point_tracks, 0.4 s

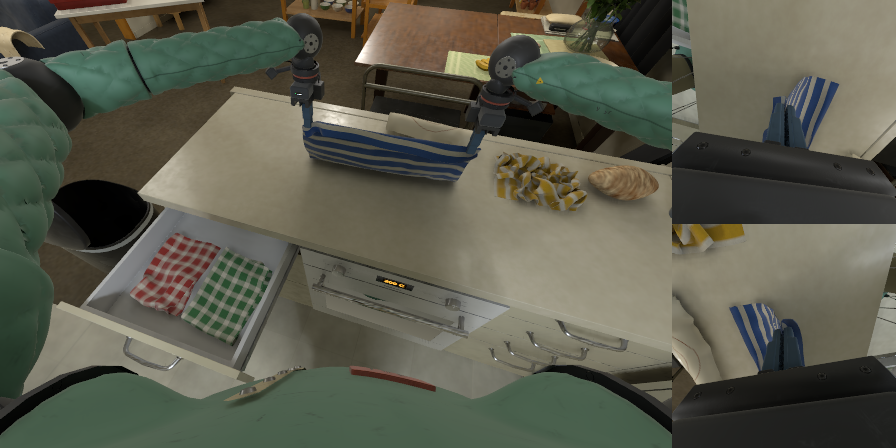R 355 -199 716, -2 62 78, -25 76 -61, 3. L -79 -290 780, -2 63 78, 25 -75 61, 3. Base. Head 0 55. Camera 1580, 0 -57 -82
0: (491.9, 102.6, 0.622)
1: (470.4, 144.5, 0.723)
2: (470.9, 149.6, 0.709)
10: (304.7, 77.3, 0.687)
11: (308.6, 119.1, 0.787)
12: (306.1, 123.3, 0.773)
base: (0.000, 0.000, 0.000)
head: (-0.002, 0.959)

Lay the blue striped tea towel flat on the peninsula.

0: (487.2, 120.9, 0.631)
1: (466.5, 160.4, 0.730)
2: (466.9, 165.6, 0.716)
10: (301.7, 94.3, 0.695)
11: (305.8, 134.4, 0.793)
12: (303.6, 138.1, 0.781)
